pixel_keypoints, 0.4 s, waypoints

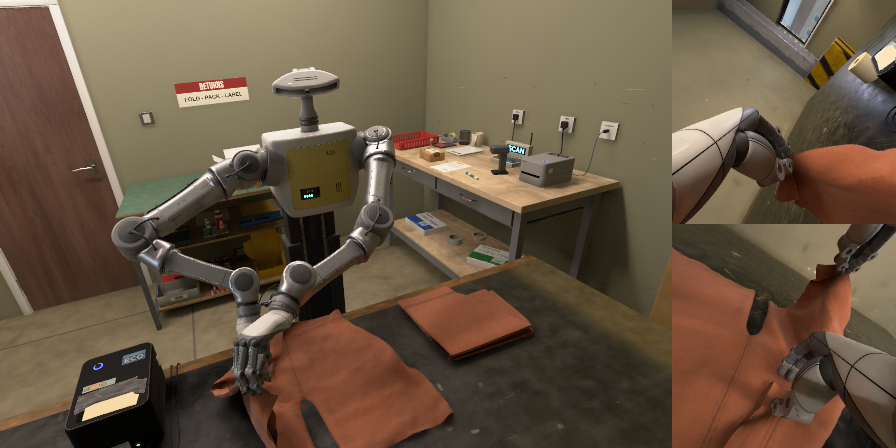R -182 379 963, 14 90 42, 10 41 -91, 34, tips 14 26 134, 24 76 135, 6 76 135, -11 76 131. L -163 315 720, -1 98 -19, 57 16 81, 0, tips 18 -46 132, 25 -60 135, 6 -58 134, -11 -56 131. Base. Camera 768, -8 -90 -42

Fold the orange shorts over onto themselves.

R419666506t500500500i500500500m500500500r500499500 L419645500t500491496i499508497m500502499r500499499 B500500500
